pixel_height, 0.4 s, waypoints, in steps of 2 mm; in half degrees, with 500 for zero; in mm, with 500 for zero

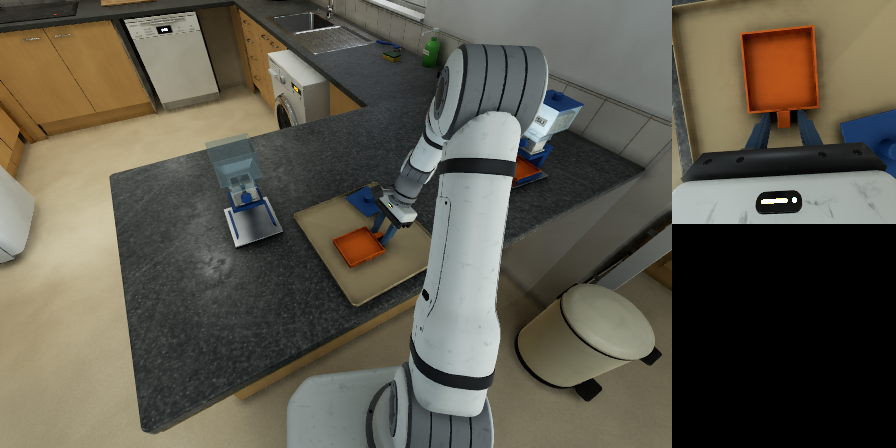R 124 637 531, -33 93 -17, -47 0 88, 38. Camera 1568, 0 74 67, 100 0 0

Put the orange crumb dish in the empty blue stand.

R379234466500500500462
